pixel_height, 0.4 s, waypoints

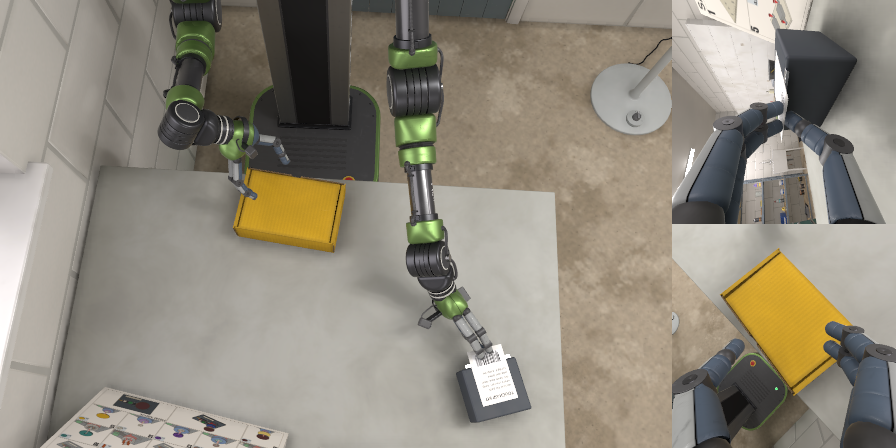R -163 1288 527, 45 81 -38, -70 5 -71, 89, tips 0 -54 146, 12 53 147, -12 52 147. L 300 1359 156, 55 16 -82, -4 99 17, 0, tips 0 8 146, 12 -8 147, -12 -7 147. Base. Camera 1435, -1 95 31, 100 1 0

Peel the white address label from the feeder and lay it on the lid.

R266175147500500500501t500500500i500500500m500500500 L480346078t500489494i500508496m500511496 B500500500
